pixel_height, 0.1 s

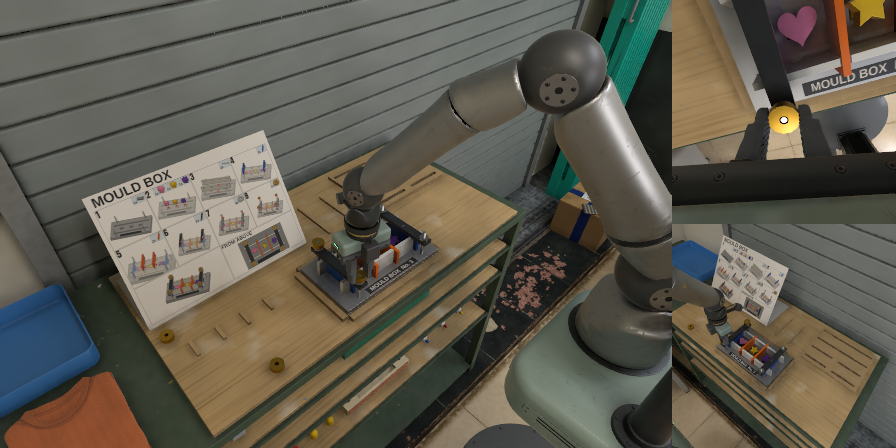R 49 701 669, 0 100 0, 87 0 49, 27. Camera 807, 0 64 77, 100 0 0

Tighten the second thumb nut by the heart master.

R358273106500557500494
